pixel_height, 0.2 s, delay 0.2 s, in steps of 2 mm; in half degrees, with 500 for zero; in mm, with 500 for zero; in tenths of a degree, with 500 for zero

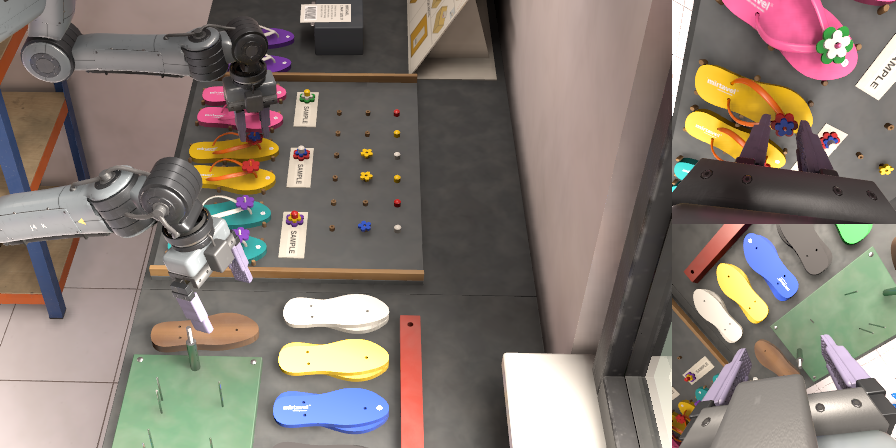R -182 1075 982, 24 97 -5, -49 8 -87, 94. L -180 1211 1551, 0 100 0, 96 0 27, 35. Base. Camera 2080, -1 69 73, 100 1 0

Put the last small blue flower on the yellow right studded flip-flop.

R221297502 L259127444500504500500 B500500500
